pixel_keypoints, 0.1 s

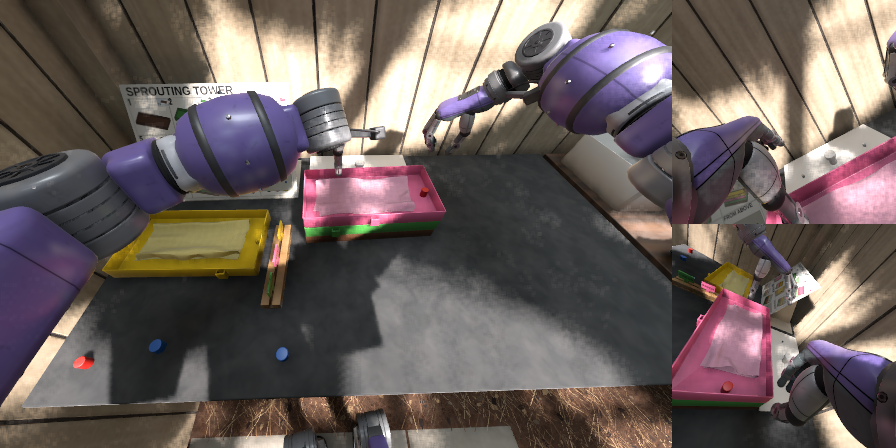R 260 -191 557, 0 63 78, -92 -30 25, 24, tips 15 27 124, 21 66 125, 4 67 125, -12 67 121. L 0 -176 528, 7 33 94, 9 94 -33, 96, tips 15 12 123, 21 -102 125, 4 -106 125, -12 -107 121. Base. Camera 481, 0 -63 -78

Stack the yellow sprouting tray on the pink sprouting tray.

R621308495607387498593382495t500500500m500499500r500500500 L491328493498419497494362493t500495500i500500499m500503500r500503500
